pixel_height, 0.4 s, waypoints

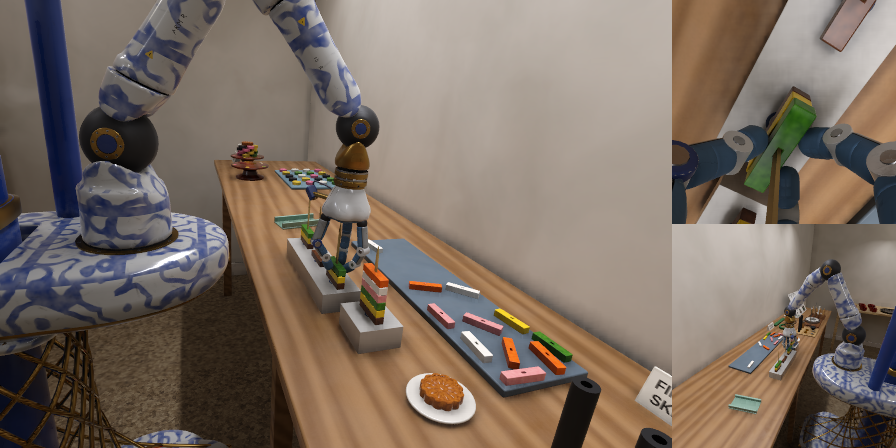R 29 301 693, -5 100 -1, 94 5 33, 22, tips 0 -20 147, 16 10 146, -15 10 146. Base. Camera 383, 2 31 95, 100 -7 0

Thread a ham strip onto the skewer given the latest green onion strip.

R348203196501500498511t500495500i505503501m493503501 B500500500
